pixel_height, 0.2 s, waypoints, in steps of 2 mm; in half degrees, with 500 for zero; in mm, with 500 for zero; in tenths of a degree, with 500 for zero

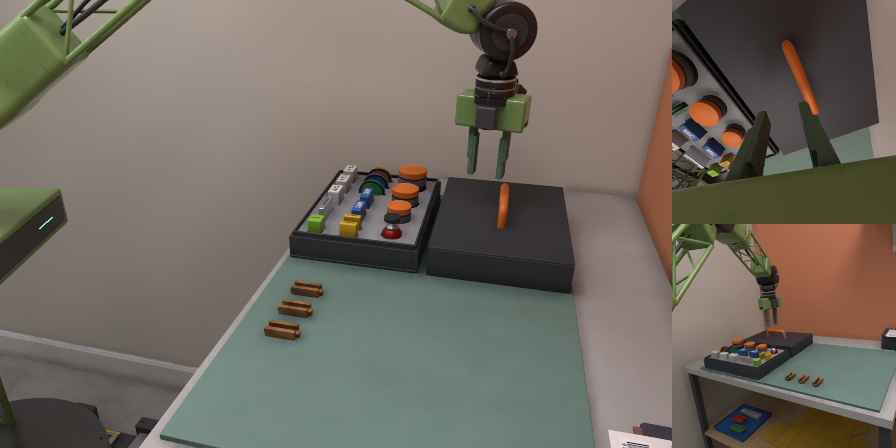R 254 374 951, 0 100 0, 88 0 -47, 38. Base. Camera 1332, 0 44 90, 100 1 0

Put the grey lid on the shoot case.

R498177475500485500500 B500500500
